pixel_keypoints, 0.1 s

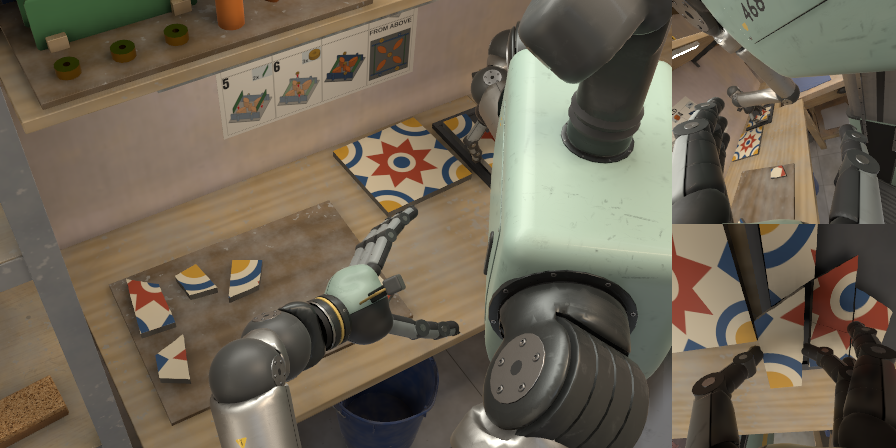R 304 -145 1658, -1 67 74, 89 -33 31, 42, tips 0 -33 145, 23 77 145, 0 27 147, -23 78 145. L 106 63 1050, 73 -30 61, 42 90 -7, 126, tips 0 76 145, 23 -74 147, 0 -74 147, -23 -74 147. Camera 1190, 0 -67 -74

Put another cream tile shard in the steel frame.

R666316507647391509667381506t500508498i500501500m500487496r500500500 L515625500609654500559494500
